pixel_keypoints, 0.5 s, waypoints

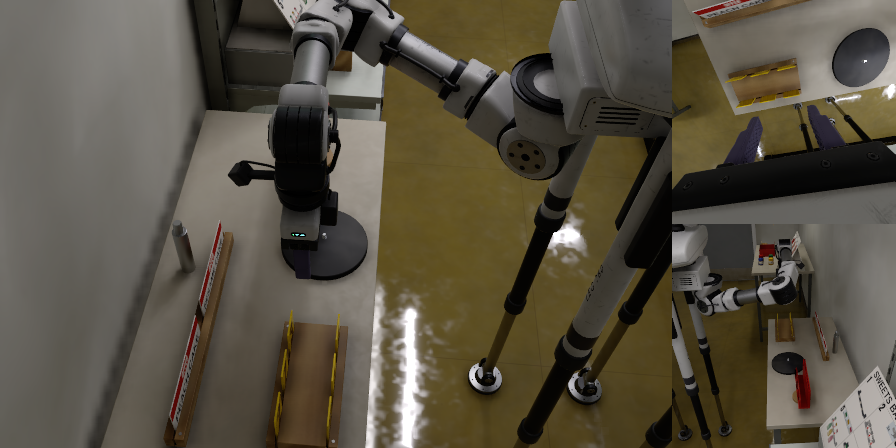R -43 39 992, 0 64 77, 7 -76 64, 60. Base. Camera 1845, 1 -64 -77

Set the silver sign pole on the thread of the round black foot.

R369418631375525622384469616
